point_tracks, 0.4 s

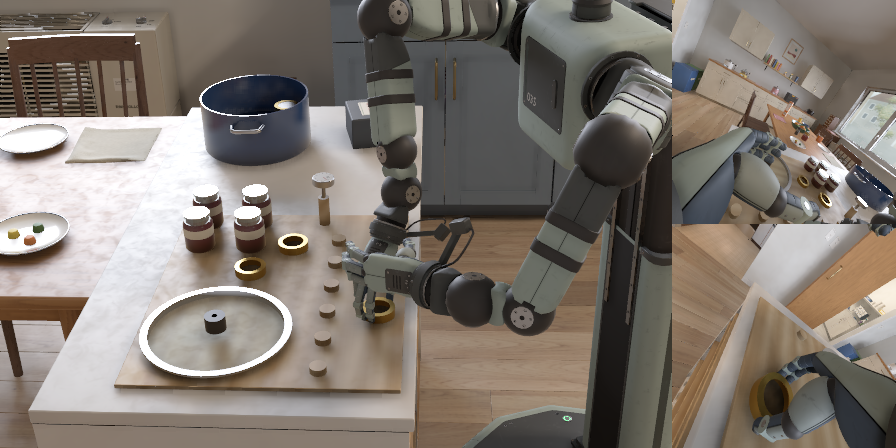R 72 142 1706, 4 87 49, -59 42 -69, 52, tips 13 5 105, 20 70 106, 5 70 105, -8 34 55. L 62 33 1438, -10 -36 93, 99 -9 7, 71, tips 12 2 104, 17 -81 105, 4 -81 105, -11 -81 102. Base. Camera 1792, -5 -87 -49
0: (375.3, 245.7, 1.647)
1: (388.7, 295.9, 1.731)
2: (365.1, 315.9, 1.681)
3: (0.013, 0.005, 0.105)
4: (0.020, 0.070, 0.106)
5: (0.005, 0.070, 0.105)
6: (-0.008, 0.034, 0.055)
10: (390.8, 279.6, 1.326)
11: (408.9, 242.6, 1.441)
12: (347.0, 248.6, 1.434)
13: (0.012, 0.002, 0.104)
14: (0.017, -0.081, 0.105)
15: (0.004, -0.081, 0.105)
16: (-0.011, -0.081, 0.102)
base: (0.000, 0.000, 0.000)

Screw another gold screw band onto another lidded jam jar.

0: (370.1, 231.5, 1.645)
1: (380.6, 285.0, 1.722)
2: (362.7, 299.9, 1.684)
3: (0.016, 0.047, 0.094)
4: (0.018, 0.049, 0.102)
5: (0.004, 0.049, 0.099)
6: (-0.008, 0.034, 0.051)
10: (390.9, 279.5, 1.326)
11: (409.1, 242.7, 1.441)
12: (347.1, 248.6, 1.434)
13: (0.013, 0.003, 0.104)
14: (0.017, -0.082, 0.106)
16: (-0.011, -0.082, 0.102)
